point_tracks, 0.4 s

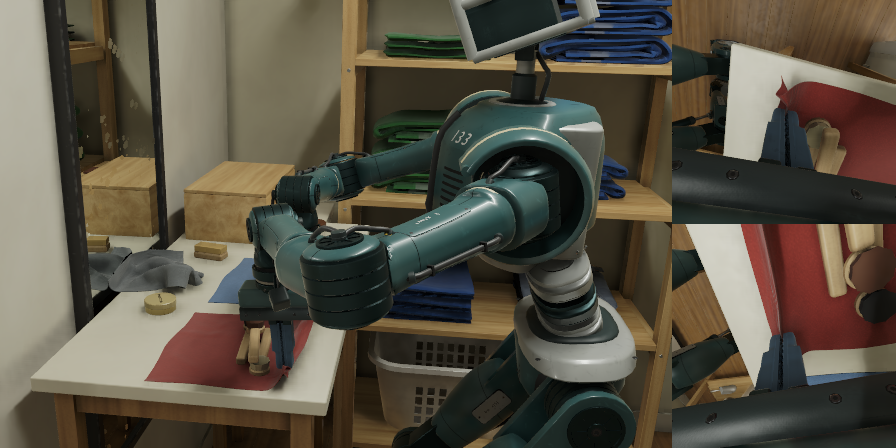R -52 149 1210, 5 95 30, -99 2 11, 2. L -77 203 1044, 6 96 29, -99 3 12, 2. Base. Camera 542, 2 -95 -30
0: (300.3, 243.7, 1.174)
1: (311.1, 308.7, 1.209)
2: (298.8, 308.7, 1.211)
10: (277.0, 283.5, 1.009)
11: (276.7, 357.8, 1.045)
12: (290.9, 357.7, 1.043)
base: (0.000, 0.000, 0.000)

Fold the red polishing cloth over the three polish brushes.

0: (283.1, 235.8, 1.172)
1: (299.5, 300.1, 1.207)
2: (288.3, 301.1, 1.209)
10: (259.3, 273.7, 1.009)
11: (266.6, 348.5, 1.044)
12: (279.6, 347.5, 1.041)
